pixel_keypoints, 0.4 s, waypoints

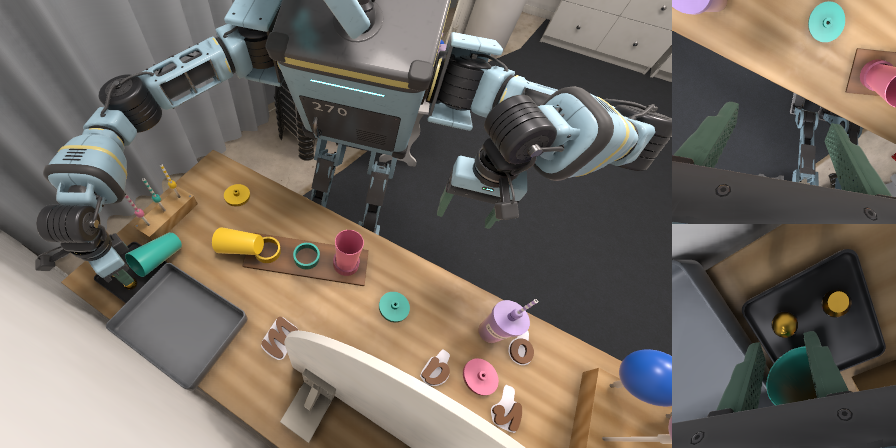R -497 115 790, -7 56 83, -70 -61 36, 37. L 246 -17 645, -3 54 84, -96 -25 13, 80. Base. Camera 814, 4 -54 -84

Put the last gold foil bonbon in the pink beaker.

R267552550299597546287574544 L654422500 B500500500
